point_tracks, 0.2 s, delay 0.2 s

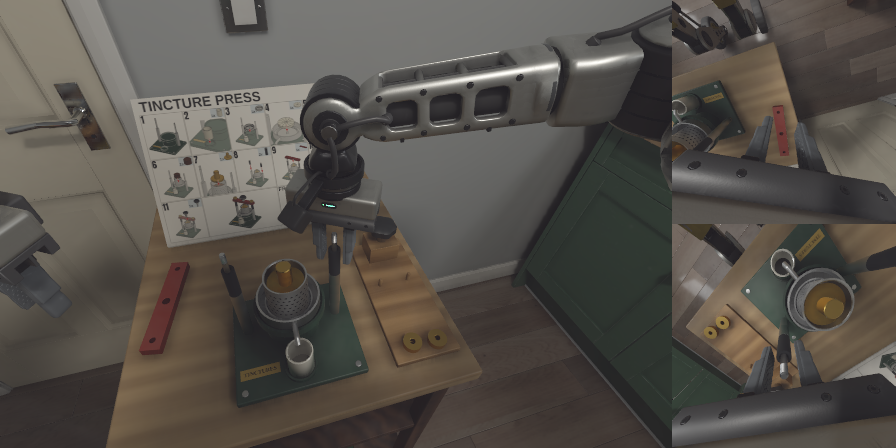R -2 40 474, 0 73 68, -97 -18 19, 28. L -319 82 352, 0 73 68, -97 -17 19, 30. Base. Camera 1316, 0 -73 -68
0: (333.2, 183.4, 0.392)
1: (349.7, 253.9, 0.469)
2: (317.8, 247.5, 0.478)
10: (-49.1, 215.5, 0.271)
11: (21.8, 293.7, 0.357)
12: (58.7, 303.9, 0.347)
base: (0.000, 0.000, 0.000)

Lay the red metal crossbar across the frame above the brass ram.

0: (333.2, 150.6, 0.363)
1: (350.7, 231.5, 0.440)
2: (316.7, 225.2, 0.449)
10: (15.0, 222.2, 0.322)
11: (61.1, 290.3, 0.407)
12: (98.7, 296.9, 0.400)
